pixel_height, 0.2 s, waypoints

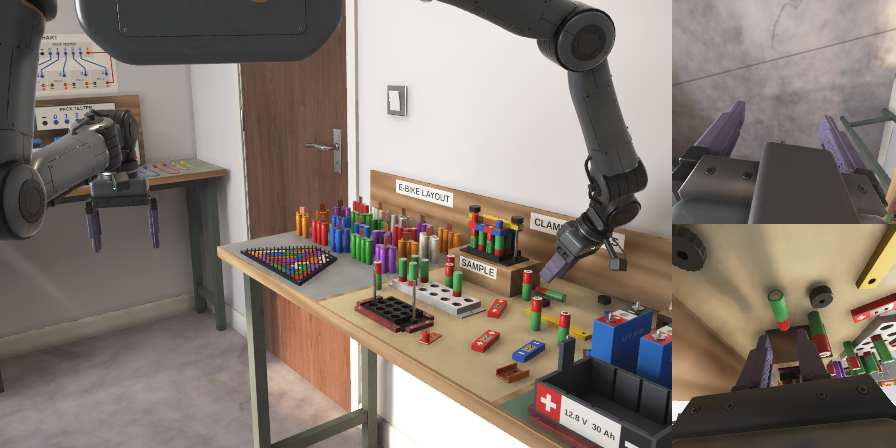R 450 465 1252, -36 82 44, -78 0 -63, 32. L -394 339 1115, 0 100 0, 98 0 18, 94. Base. Camera 523, -1 27 96, 100 2 0

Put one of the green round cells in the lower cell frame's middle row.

R554284033500500500500 L126241185 B500500500
